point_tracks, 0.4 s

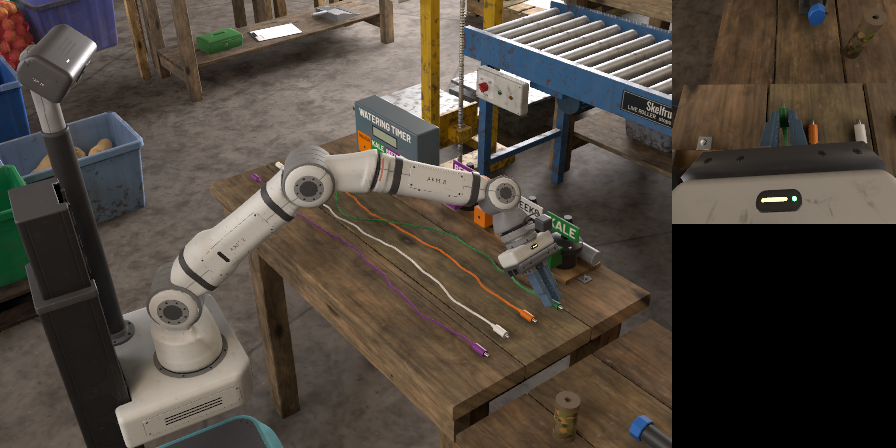R 419 144 1489, 45 89 -3, -79 38 -48, 13. Base. Camera 1834, -7 -84 -54
0: (521.9, 242.0, 1.492)
1: (555.7, 293.5, 1.497)
2: (544.8, 300.7, 1.481)
base: (0.000, 0.000, 0.000)

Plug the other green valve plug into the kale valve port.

0: (508.8, 233.2, 1.468)
1: (546.8, 277.9, 1.491)
2: (544.1, 283.7, 1.477)
